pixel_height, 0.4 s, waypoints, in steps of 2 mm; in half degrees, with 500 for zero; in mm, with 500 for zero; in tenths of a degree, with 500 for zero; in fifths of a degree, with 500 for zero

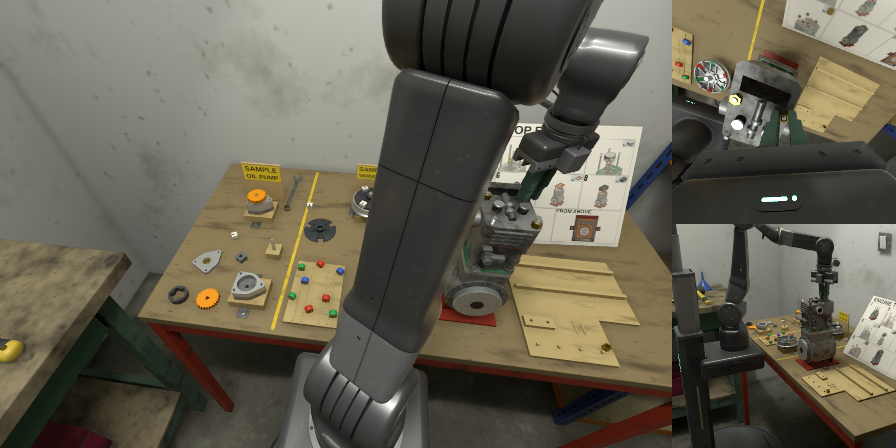R 351 383 449, 0 100 0, 94 0 33, 12. Base. Head 9 46. Camera 1517, 0 72 70, 100 0 0

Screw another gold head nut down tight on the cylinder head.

R528193567500592500510 E499499
